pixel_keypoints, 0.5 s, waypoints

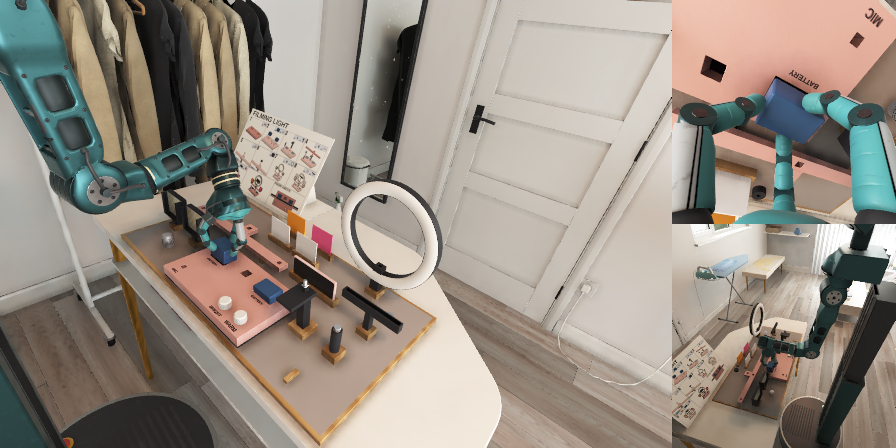R -272 52 865, -20 86 47, -73 -45 51, 42, tips 0 -28 152, 25 15 152, -26 15 152. Base. Camera 595, 11 -85 -51

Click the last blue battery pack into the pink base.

R386470498394539507383527499t500515494i481488491m518489492 B500500500
